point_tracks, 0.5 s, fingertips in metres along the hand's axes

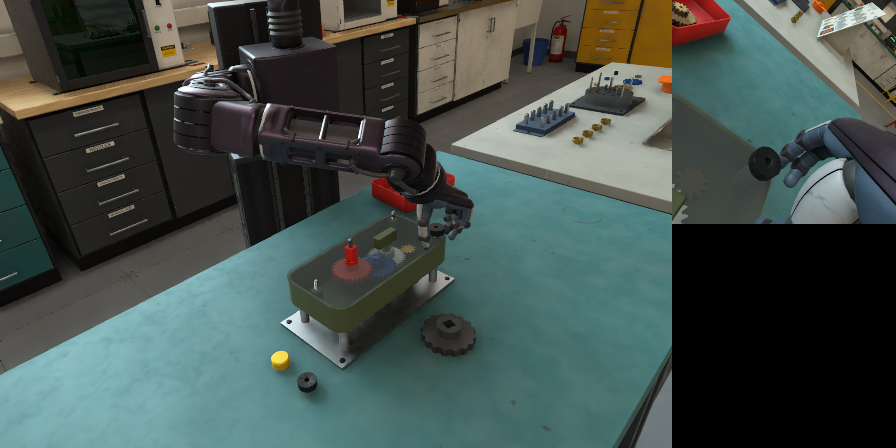R 161 20 750, 6 86 51, 80 -35 49, 38, tips 13 15 104, 21 70 106, 5 61 104, -9 34 55, -19 34 49. Camera 518, -6 -86 -51
0: (441.7, 165.2, 0.689)
1: (424.8, 242.5, 0.735)
2: (450.3, 229.2, 0.764)
3 thumb: (0.013, 0.015, 0.104)
4 index: (0.021, 0.070, 0.106)
5 middle: (0.005, 0.061, 0.104)
6 ring: (-0.009, 0.034, 0.055)
7 little: (-0.019, 0.034, 0.049)

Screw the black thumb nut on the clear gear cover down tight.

0: (445.4, 154.2, 0.724)
1: (429.5, 228.5, 0.771)
2: (452.9, 216.8, 0.798)
4 index: (0.020, 0.064, 0.105)
5 middle: (0.005, 0.062, 0.105)
6 ring: (-0.008, 0.034, 0.055)
7 little: (-0.018, 0.034, 0.049)
